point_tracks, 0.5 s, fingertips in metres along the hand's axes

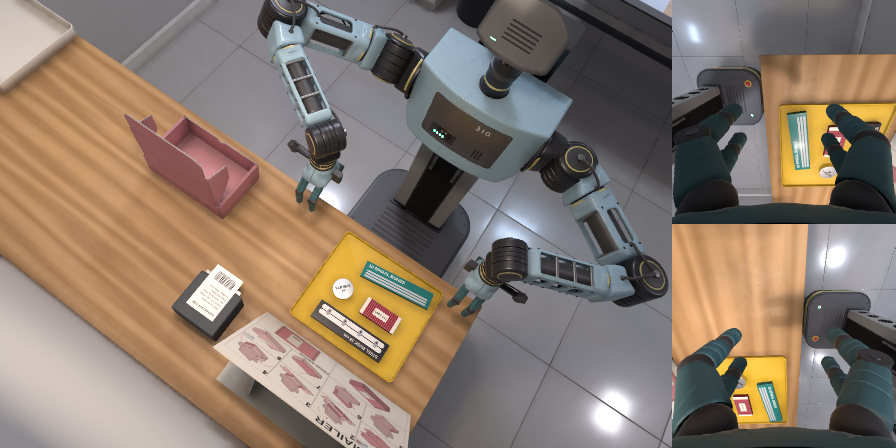R -42 -89 1199, -10 38 92, 57 -74 37, 88, tips 18 -52 131, 19 52 131, -19 52 131, -19 -52 131. L 308 153 1137, -10 38 92, -57 73 -37, 87, tips 19 52 131, 19 -52 131, -19 -52 131, -19 52 131. Base. Camera 1215, 10 -38 -92
0: (321.2, 162.3, 1.088)
1: (304.5, 202.6, 1.179)
2: (330.3, 171.2, 1.219)
3 thumb: (0.018, -0.052, 0.131)
4 index: (0.019, 0.052, 0.131)
5 middle: (-0.019, 0.052, 0.131)
6 ring: (-0.019, -0.052, 0.131)
10: (488.1, 274.1, 1.027)
11: (456.9, 307.5, 1.118)
12: (478.9, 271.3, 1.157)
13 thumb: (0.019, 0.052, 0.131)
14 index: (0.019, -0.052, 0.131)
15 middle: (-0.019, -0.052, 0.131)
16 ring: (-0.019, 0.052, 0.131)
base: (0.000, 0.000, 0.000)

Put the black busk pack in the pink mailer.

0: (321.2, 162.1, 1.088)
1: (304.6, 202.4, 1.179)
2: (330.4, 171.0, 1.218)
5 middle: (-0.019, 0.051, 0.131)
10: (488.2, 274.1, 1.027)
11: (456.9, 307.5, 1.118)
12: (478.9, 271.3, 1.157)
base: (0.021, 0.101, -0.001)
